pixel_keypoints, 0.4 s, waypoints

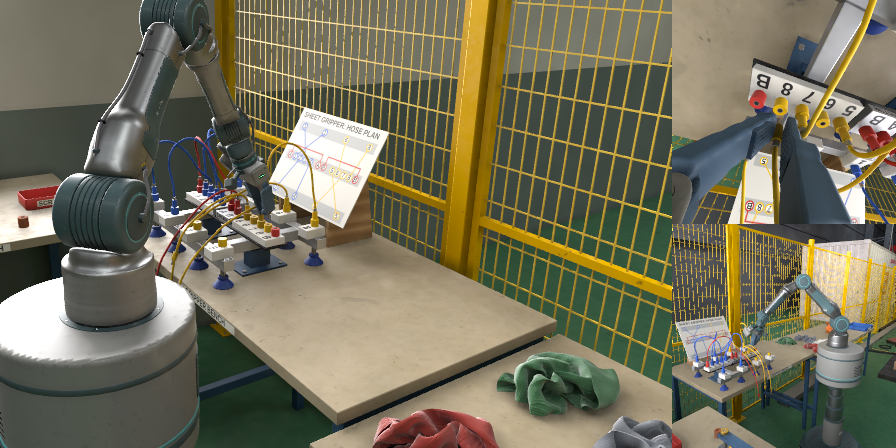R -188 -40 1763, 26 77 58, -64 -32 70, 11. Base. Camera 1599, 4 -94 -34

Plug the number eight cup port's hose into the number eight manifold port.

R413423501430480503425477499
